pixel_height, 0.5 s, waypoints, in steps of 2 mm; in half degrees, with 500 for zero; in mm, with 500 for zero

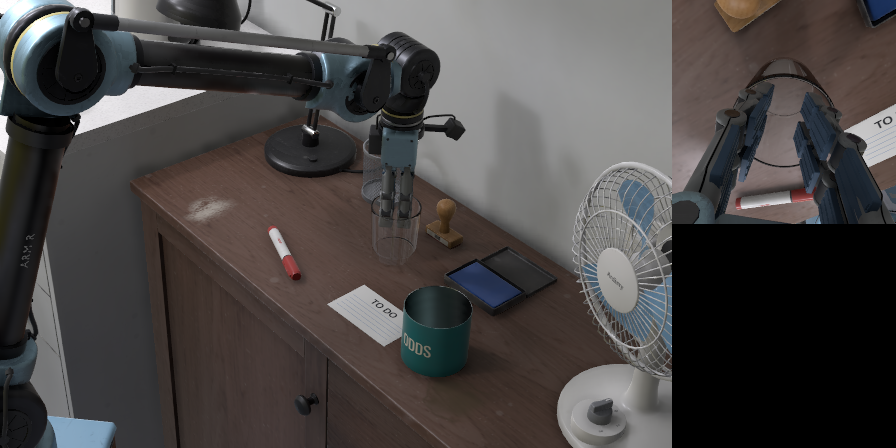R 112 980 1467, -1 100 0, -11 0 -99, 35. Camera 1866, 1 57 82, 100 -2 0

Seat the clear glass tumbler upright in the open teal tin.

R397178471500500500501
